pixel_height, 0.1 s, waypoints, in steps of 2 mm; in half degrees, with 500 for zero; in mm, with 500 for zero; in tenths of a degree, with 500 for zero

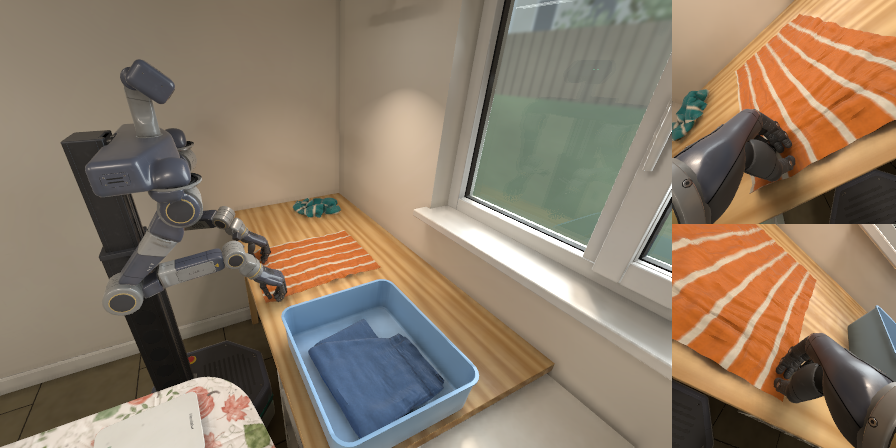R -222 727 854, -5 100 2, 91 4 42, 5, tips 15 36 124, 21 56 124, 4 56 124, -13 58 122, -28 59 109. L -314 727 1067, -1 100 -5, -91 -3 -41, 11, tips 15 -33 124, 21 -59 125, 4 -59 124, -13 -61 122, -28 -63 109. Base. Camera 1542, 0 46 89, 100 0 0

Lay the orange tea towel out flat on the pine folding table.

R272296402500500502498t501505499i501500500m500501501r500495500l500496500 L259262402500500502502t500500500i500497501m500498501l500499500 B500500500
